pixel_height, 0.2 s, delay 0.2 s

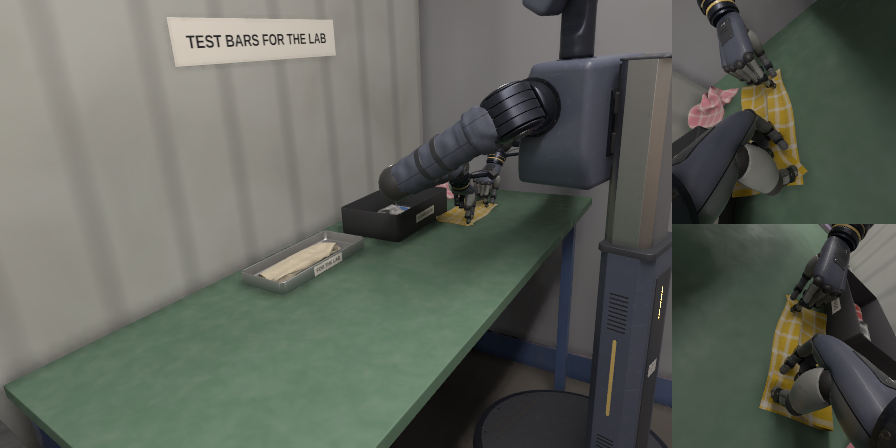R 505 513 1664, 0 100 0, -73 0 -69, 8, tips 15 33 124, 15 68 125, 7 44 70, -10 41 63, -21 39 57. L 393 514 1512, 0 100 0, -45 0 -90, 12, tips 15 -29 124, 15 -69 125, 6 -43 71, -10 -40 62, -21 -39 57. Base. Camera 530, -3 31 95, 100 9 0

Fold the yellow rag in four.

R489202015500500500522t500480499i500505500m500500502r500500503l500500502 L469217016500500500515t500512501i499497500m500500502r500500503l500500502 B500500500
